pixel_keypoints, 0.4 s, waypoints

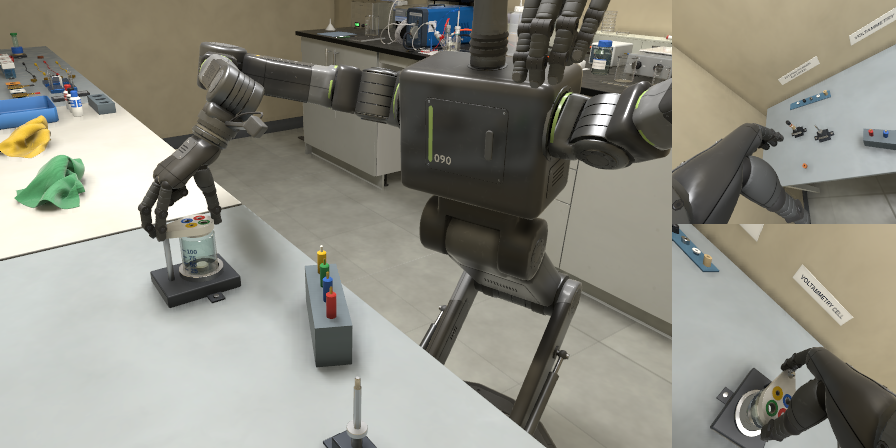R -240 -1 918, -2 90 44, -81 24 -53, 84, tips 15 -3 125, 23 93 127, 6 100 126, -10 43 56, -22 41 51. L 214 -162 570, 1 91 43, 62 -34 71, 96, tips 15 12 123, 21 -106 124, 4 -106 125, -13 -107 122, -28 -104 102. Base. Camera 504, -1 -91 -42

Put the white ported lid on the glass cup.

R345401505378497500326517509t500516502i499498500m501485499r500499501l501499501 L731100500 B500500500
